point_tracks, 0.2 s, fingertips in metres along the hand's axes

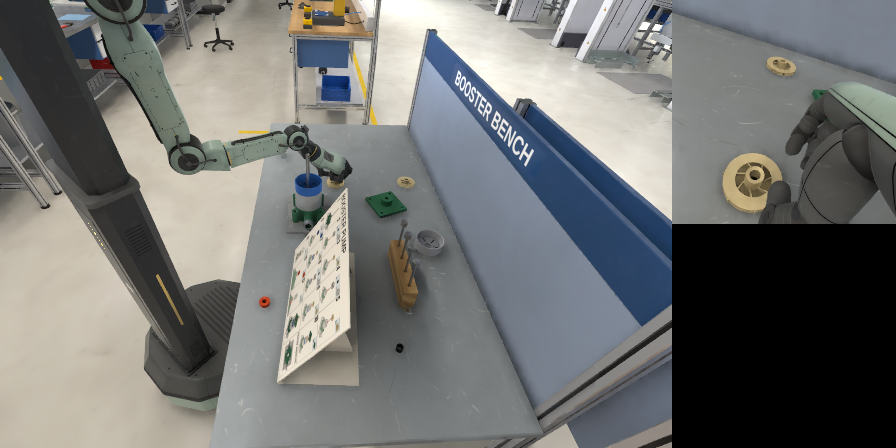R -6 -186 1309, 3 47 88, 99 9 -8, 19, tips 22 30 128, 23 83 130, 8 52 89, -14 48 80. Base. Camera 808, 4 -73 -68
0: (332.3, 156.3, 1.204)
1: (328.5, 175.6, 1.311)
2: (338.3, 176.3, 1.308)
3 thumb: (0.022, 0.030, 0.128)
4 index: (0.023, 0.083, 0.130)
5 middle: (0.008, 0.052, 0.089)
6 ring: (-0.014, 0.048, 0.080)
base: (0.000, 0.000, 0.000)

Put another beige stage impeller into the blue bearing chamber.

0: (332.8, 157.3, 1.215)
1: (329.1, 176.4, 1.323)
2: (338.7, 177.2, 1.320)
3 thumb: (0.022, 0.029, 0.128)
4 index: (0.022, 0.083, 0.131)
5 middle: (0.007, 0.053, 0.090)
6 ring: (-0.014, 0.049, 0.080)
